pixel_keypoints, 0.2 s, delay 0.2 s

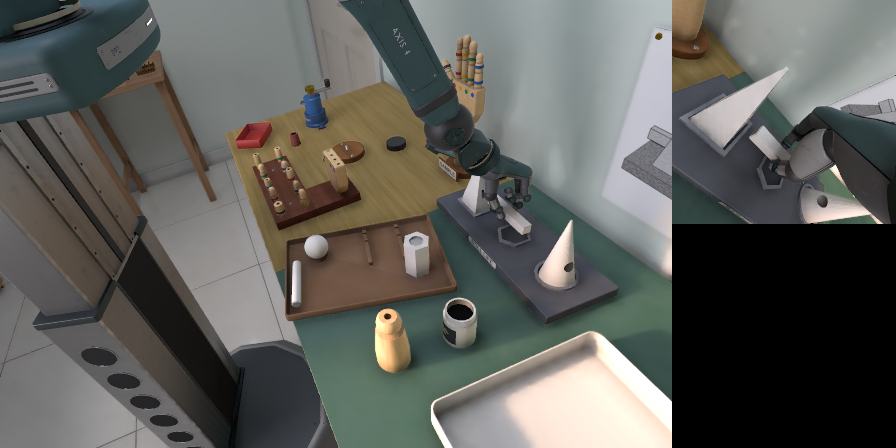R 326 -23 776, 22 84 50, 94 -31 12, 4, tips 15 33 124, 16 61 125, 6 44 68. Camera 602, -17 -74 -65

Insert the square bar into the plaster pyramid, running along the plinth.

R667390502664479502672474502t501510497i501491497m500500496
